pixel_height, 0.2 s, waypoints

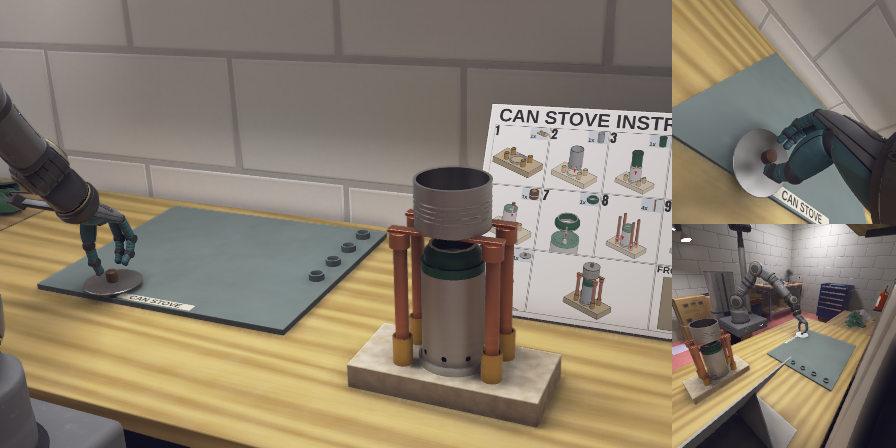R -377 523 1227, 0 100 0, 53 0 85, 32, tips 12 17 104, 18 61 105, 3 61 105. Base. Camera 573, -2 36 93, 100 5 0

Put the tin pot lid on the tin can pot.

R110270036500500500491t500505500i500495500m500495500
